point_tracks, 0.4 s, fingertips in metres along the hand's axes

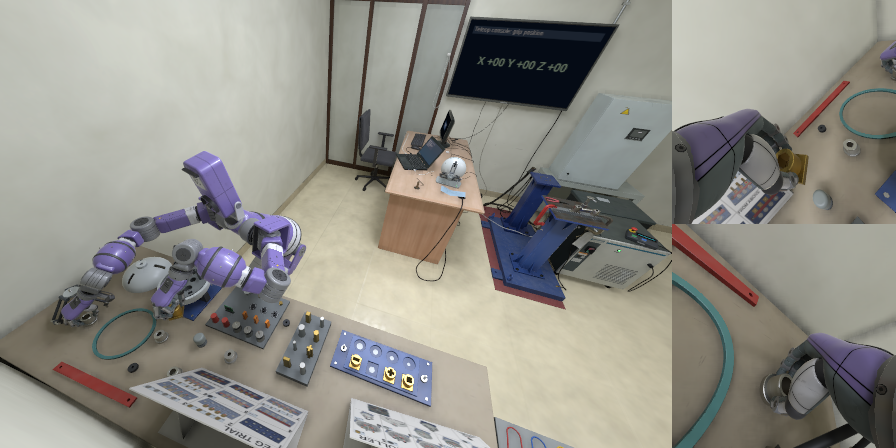R -1012 382 983, -29 60 74, -63 46 -63, 29, tips 16 25 124, 24 69 125, 6 69 125, -10 40 60. L -540 282 807, -6 78 63, 55 -50 67, 28, tips 16 -25 124, 24 -68 125, 6 -68 125, -11 -43 56. Base. Camera 1000, 6 -77 -63
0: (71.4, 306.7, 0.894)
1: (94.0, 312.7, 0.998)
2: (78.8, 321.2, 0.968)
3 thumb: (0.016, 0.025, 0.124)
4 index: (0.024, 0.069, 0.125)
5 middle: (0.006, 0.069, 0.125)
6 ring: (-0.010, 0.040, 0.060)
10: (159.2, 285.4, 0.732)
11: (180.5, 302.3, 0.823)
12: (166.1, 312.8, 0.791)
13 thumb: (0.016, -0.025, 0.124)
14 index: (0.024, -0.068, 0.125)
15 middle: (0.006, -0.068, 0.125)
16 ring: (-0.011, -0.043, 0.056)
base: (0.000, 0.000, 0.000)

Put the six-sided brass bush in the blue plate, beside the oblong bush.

0: (70.0, 305.6, 0.887)
1: (90.6, 313.1, 0.986)
2: (80.0, 319.0, 0.965)
3 thumb: (0.016, 0.045, 0.119)
4 index: (0.023, 0.058, 0.123)
5 middle: (0.006, 0.059, 0.122)
6 ring: (-0.010, 0.042, 0.056)
10: (159.2, 285.1, 0.731)
11: (178.3, 303.6, 0.818)
12: (168.4, 310.9, 0.795)
13 thumb: (0.017, -0.046, 0.118)
14 index: (0.023, -0.057, 0.122)
15 middle: (0.006, -0.058, 0.121)
